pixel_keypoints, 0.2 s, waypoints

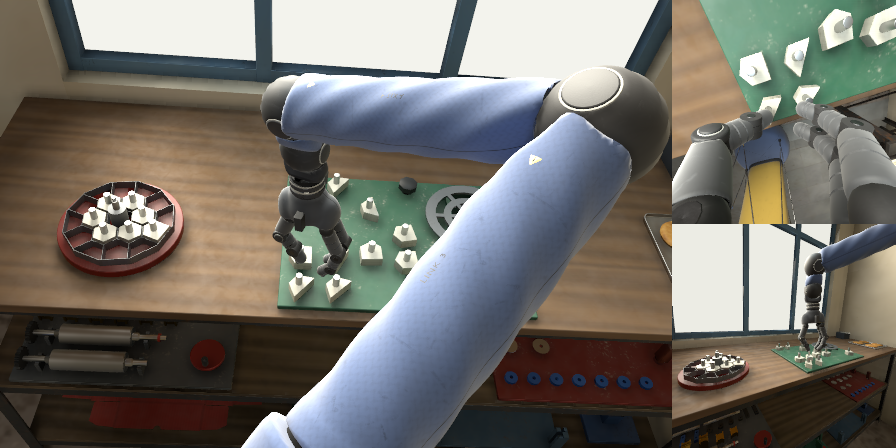R -43 64 1118, 2 70 71, 94 24 -26, 29, tips 0 -26 177, 15 25 179, -15 24 178. Base. Camera 986, 7 -67 -74

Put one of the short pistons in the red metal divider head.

R493496500483558500507566501t500500500i500500500m500500500 B500500500
